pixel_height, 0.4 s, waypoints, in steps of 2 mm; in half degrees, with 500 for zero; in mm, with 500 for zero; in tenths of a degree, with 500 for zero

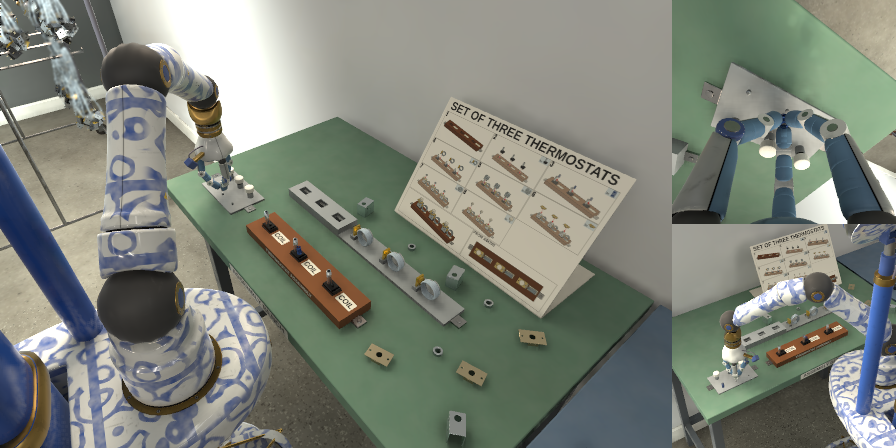R -309 664 951, -1 100 1, -61 -1 79, 6, tips 0 -11 146, 9 5 146, -10 5 146. Base. Camera 1559, -1 65 76, 100 2 0

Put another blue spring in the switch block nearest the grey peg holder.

R235186463500500500494t500503498i495498497m505497497
